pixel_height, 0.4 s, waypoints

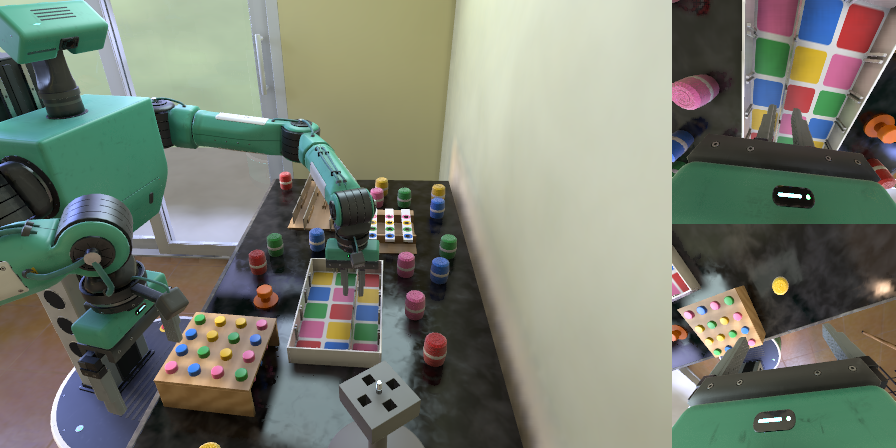R -268 444 388, 0 100 0, -28 0 -96, 110. L 17 614 740, 0 100 -2, -99 0 10, 23. Base. Camera 684, -2 51 86, 100 4 0

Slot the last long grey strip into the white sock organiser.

R146365240500500500500 L343259103501500500500 B500500500
